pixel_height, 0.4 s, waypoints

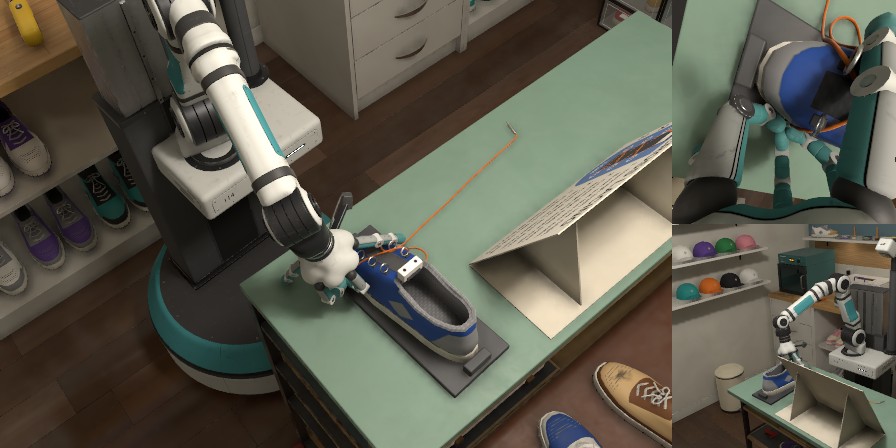R -70 1082 651, 26 96 14, 20 9 -98, 3, tips 0 -11 131, 109 -35 133, 5 8 134, -7 4 133, -108 -35 133. Base. Camera 1114, -7 81 58, 100 8 0

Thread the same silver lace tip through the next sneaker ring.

R347278032500499500497t500501500i493502506m498496496r505498497l509503507 B500500500
